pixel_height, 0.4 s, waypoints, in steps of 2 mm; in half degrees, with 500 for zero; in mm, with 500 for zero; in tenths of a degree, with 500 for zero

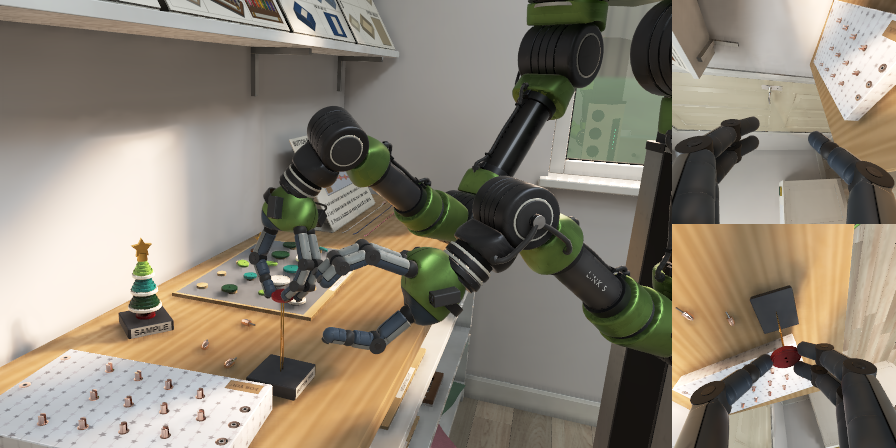R -69 314 772, -6 95 -31, 86 -11 -50, 23, tips 0 -21 145, 12 22 147, -12 17 146. L 6 248 569, -96 13 -26, 13 99 3, 53, tips 0 35 145, 12 -35 146, -12 -35 146. Base. Camera 1265, 1 26 96, 100 -4 0

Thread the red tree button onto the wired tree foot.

R281295470500500500485t500509498i500487496m500496499 L332304509500500500501t500500500i500500500m500500500 B500500500
